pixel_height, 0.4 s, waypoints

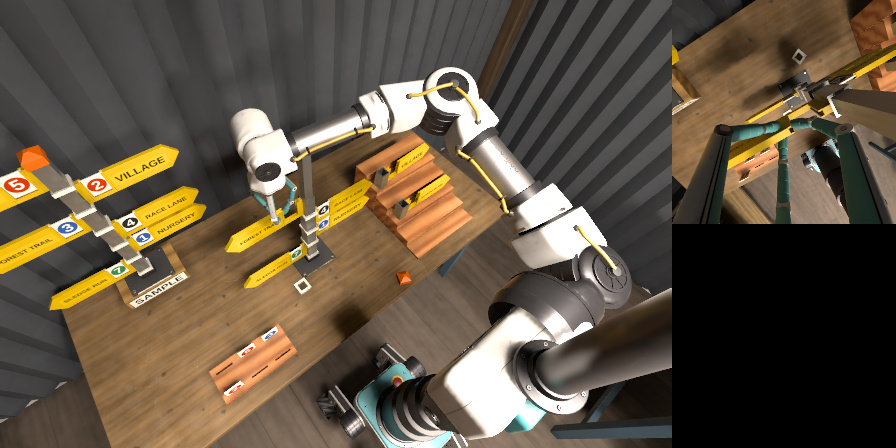R -128 762 507, 5 100 3, 92 -4 -38, 14, tips 0 -12 199, 16 8 198, -10 4 199. Base. Camera 1104, 3 84 53, 100 -3 0

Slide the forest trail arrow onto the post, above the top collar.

R278215337500500500486t499518494i485490494m521481488 B500500500
